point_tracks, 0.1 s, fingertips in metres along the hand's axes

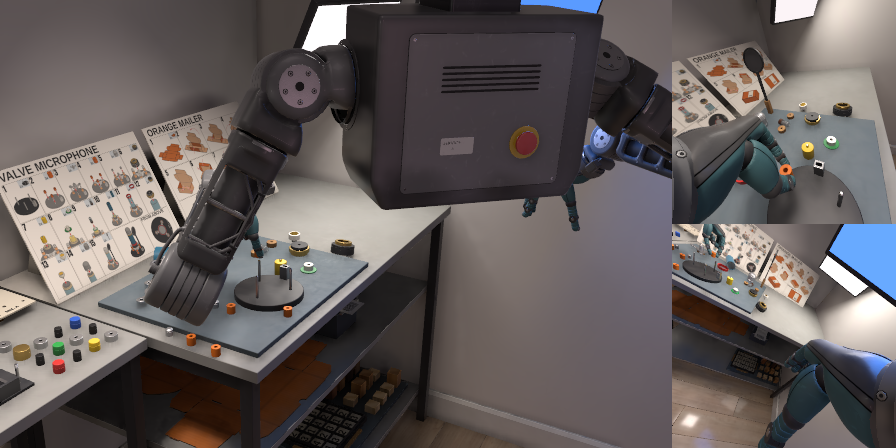R 476 -12 1625, -3 93 37, -73 -27 62, 96, tips 15 -12 123, 21 106 124, 4 106 125, -13 107 122. L -167 54 1573, 31 85 43, 26 36 -90, 5, tips 15 -31 124, 16 -58 126, 6 -44 63, -10 -43 56. Base. Camera 738, 3 -93 -37
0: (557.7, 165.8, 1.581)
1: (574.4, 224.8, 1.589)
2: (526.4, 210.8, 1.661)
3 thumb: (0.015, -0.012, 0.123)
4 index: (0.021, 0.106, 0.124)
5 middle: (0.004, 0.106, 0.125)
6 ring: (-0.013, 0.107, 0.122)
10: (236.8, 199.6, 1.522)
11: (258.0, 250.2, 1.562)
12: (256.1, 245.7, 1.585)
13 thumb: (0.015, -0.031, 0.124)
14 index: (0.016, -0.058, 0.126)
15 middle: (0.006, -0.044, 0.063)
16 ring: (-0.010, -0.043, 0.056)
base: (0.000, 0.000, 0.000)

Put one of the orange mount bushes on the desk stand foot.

0: (557.7, 166.0, 1.580)
1: (574.4, 225.1, 1.589)
2: (526.4, 211.0, 1.661)
10: (237.8, 200.2, 1.532)
11: (258.8, 249.8, 1.575)
12: (257.0, 246.2, 1.593)
13 thumb: (0.016, -0.043, 0.121)
14 index: (0.018, -0.047, 0.122)
15 middle: (0.006, -0.045, 0.063)
